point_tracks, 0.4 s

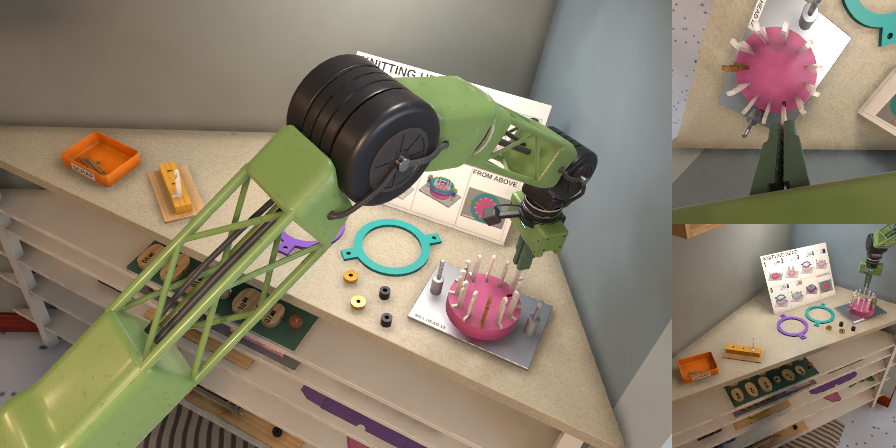R 331 78 1212, -5 71 70, -29 -68 68, 4. Camera 1004, 5 -71 -70
0: (536.3, 218.2, 1.128)
1: (522.3, 270.9, 1.204)
2: (516.1, 261.5, 1.220)

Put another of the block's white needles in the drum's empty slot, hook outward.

0: (534.3, 222.4, 1.137)
1: (520.0, 273.8, 1.214)
2: (514.8, 265.8, 1.227)
